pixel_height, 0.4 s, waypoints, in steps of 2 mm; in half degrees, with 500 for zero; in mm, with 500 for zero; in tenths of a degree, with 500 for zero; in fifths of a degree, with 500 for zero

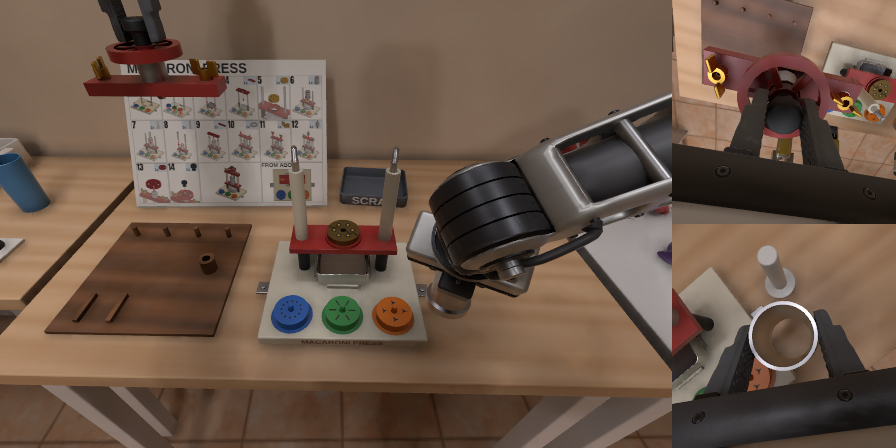R 158 308 273, 27 82 50, 88 0 -47, 51. L -227 62 423, 0 100 0, 100 0 -2, 28. Base. Head 0 40. Camera 1204, 0 64 76, 100 0 0

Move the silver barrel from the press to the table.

R462294425500506500490 L137026572500500500491 B500500500 E501500
